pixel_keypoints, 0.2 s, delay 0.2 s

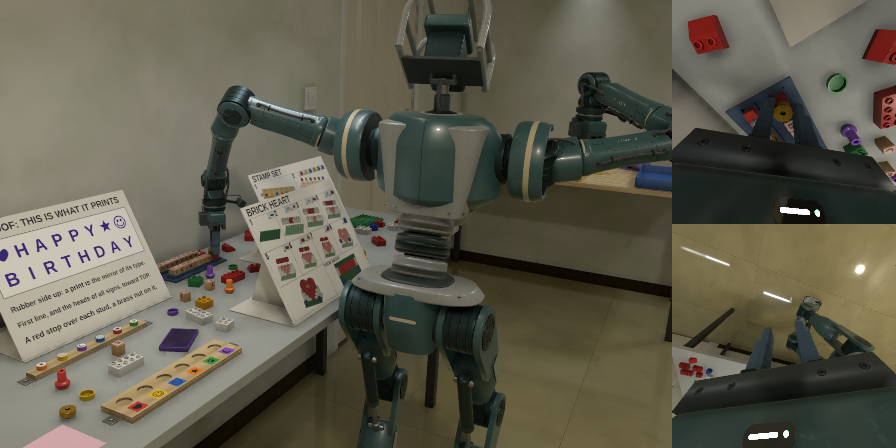R 647 -152 1676, -3 96 28, 6 28 -96, 31. L -360 74 1903, -4 96 26, 34 26 -91, 26. Base. Camera 633, 2 -96 -27

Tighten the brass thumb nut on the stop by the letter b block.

R750344500 L377477501384539501373531501 B500500500
